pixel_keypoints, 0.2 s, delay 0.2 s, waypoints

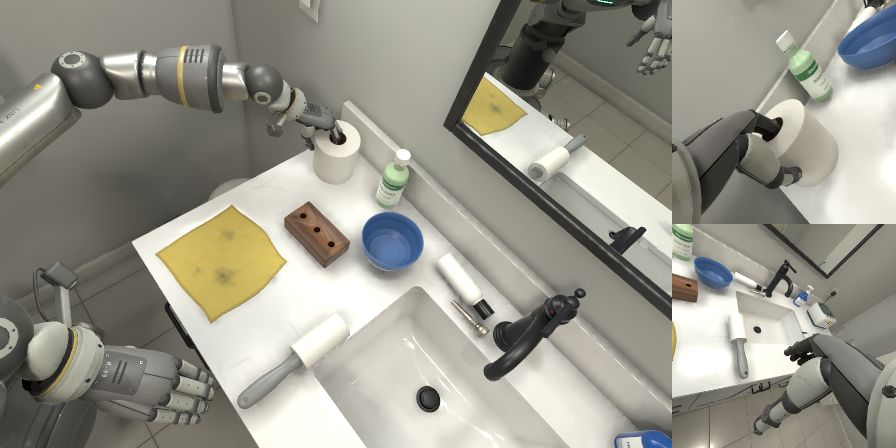R -200 184 464, -11 51 85, 99 15 4, 81, tips 13 -10 103, 18 89 104, 3 90 105, -11 90 102, -24 88 86. L -32 -178 890, 3 50 87, -99 15 -5, 30, tips 13 -17 104, 20 -59 105, 6 -62 105, -8 -36 47, -18 -35 43. Camera 743, 11 -51 -85

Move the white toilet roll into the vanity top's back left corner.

R296697500 L481320498472383498499378498t500506500i500492500m500492500r500501502l500501502
